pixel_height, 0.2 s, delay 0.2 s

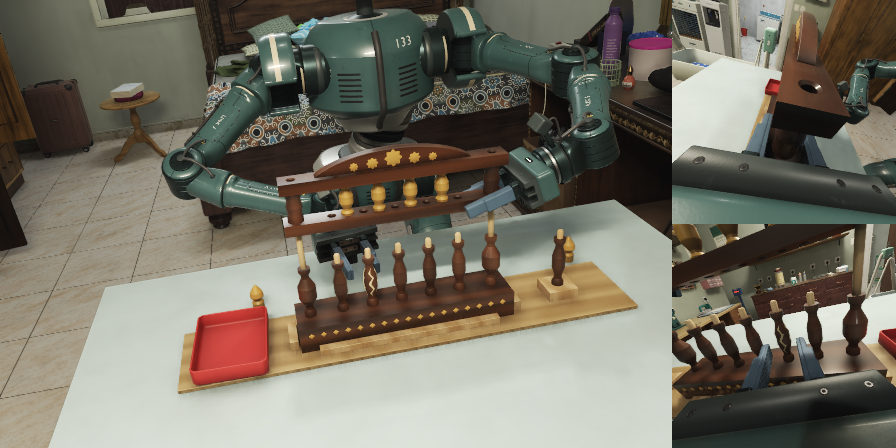R -16 526 870, 28 8 -96, -96 1 -28, 35. L 159 421 855, -94 31 -14, -14 0 99, 33. Base. Camera 623, -5 45 89, 99 11 0

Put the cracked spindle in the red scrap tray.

R367275097 L468205199499500506467 B500500500
